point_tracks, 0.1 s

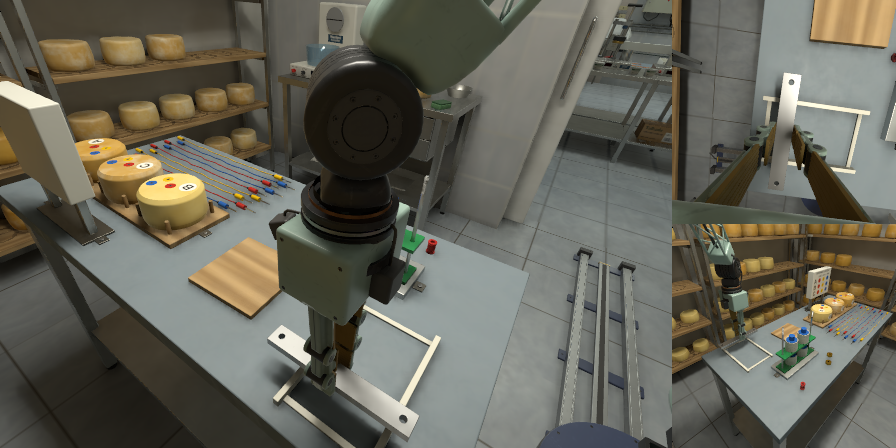R -3 189 456, -6 82 56, 57 -44 70, 31. Base. Camera 496, 6 -82 -56
0: (338.6, 302.0, 0.388)
1: (321.2, 378.0, 0.438)
2: (342.9, 350.3, 0.473)
base: (0.000, 0.000, 0.000)

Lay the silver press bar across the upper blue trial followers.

0: (346.4, 255.6, 0.405)
1: (331.1, 331.9, 0.457)
2: (348.2, 312.2, 0.487)
